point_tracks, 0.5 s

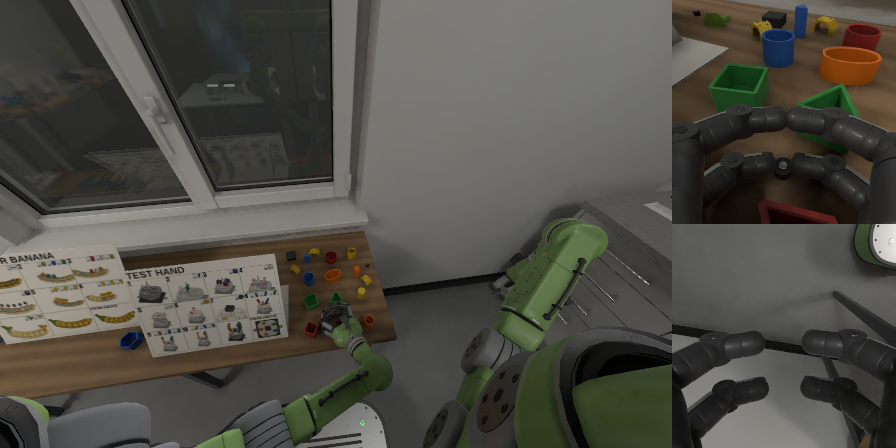R 493 204 650, 0 69 73, -94 25 -24, 23, tips 18 -19 131, 18 19 130, -18 19 130, -18 -19 130. L -19 301 788, -49 -34 80, 85 -38 36, 0, tips 19 8 130, 18 -5 130, -18 -13 130, -18 13 130. Base. Camera 803, 0 -69 -73
0: (531.2, 271.3, 0.563)
1: (510.3, 290.8, 0.655)
2: (499.2, 295.6, 0.645)
3: (0.018, -0.019, 0.131)
4: (0.018, 0.019, 0.130)
5: (-0.018, 0.019, 0.130)
6: (-0.018, -0.019, 0.130)
10: (347.8, 333.7, 0.692)
11: (331.9, 307.2, 0.792)
12: (327.0, 310.2, 0.784)
13: (0.019, 0.008, 0.130)
14: (0.018, -0.005, 0.130)
15: (-0.018, -0.013, 0.130)
16: (-0.018, 0.013, 0.130)
base: (0.000, 0.000, 0.000)

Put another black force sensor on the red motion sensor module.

6: (-0.018, -0.020, 0.130)
10: (347.1, 332.7, 0.683)
11: (334.0, 308.2, 0.791)
12: (328.9, 310.8, 0.785)
13: (0.019, 0.007, 0.129)
14: (0.018, -0.002, 0.129)
15: (-0.018, -0.010, 0.129)
16: (-0.018, 0.010, 0.129)
